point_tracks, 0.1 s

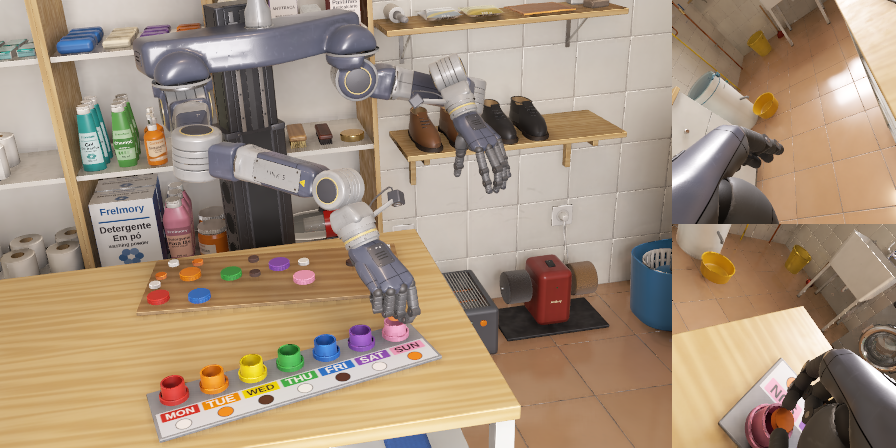R 97 159 1246, 6 91 40, 60 29 -75, 10, tips 17 28 107, 18 61 109, 6 45 63, -10 43 56, -22 42 51. L 293 -94 1597, 7 91 41, -46 -33 82, 96, tips 15 12 123, 21 -106 124, 4 -106 125, -13 -107 122, -28 -104 102. Base. Camera 691, -7 -91 -40
0: (391.4, 254.1, 1.198)
1: (387.9, 315.6, 1.257)
2: (399.9, 322.6, 1.235)
3: (0.017, 0.028, 0.107)
4: (0.018, 0.061, 0.109)
5: (0.006, 0.045, 0.063)
6: (-0.010, 0.043, 0.056)
7: (-0.022, 0.042, 0.051)
10: (473.4, 124.0, 1.548)
11: (456.7, 171.0, 1.644)
12: (490.3, 186.5, 1.549)
13: (0.015, 0.012, 0.123)
14: (0.021, -0.106, 0.124)
15: (0.004, -0.106, 0.125)
16: (-0.013, -0.107, 0.122)
17: (-0.028, -0.104, 0.102)
base: (0.000, 0.000, 0.000)

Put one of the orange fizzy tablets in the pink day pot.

0: (391.4, 253.6, 1.198)
1: (387.0, 314.7, 1.259)
2: (400.8, 322.6, 1.233)
3: (0.017, 0.025, 0.107)
4: (0.017, 0.065, 0.108)
6: (-0.011, 0.043, 0.056)
10: (473.5, 124.0, 1.548)
11: (456.8, 171.1, 1.644)
12: (490.5, 186.6, 1.549)
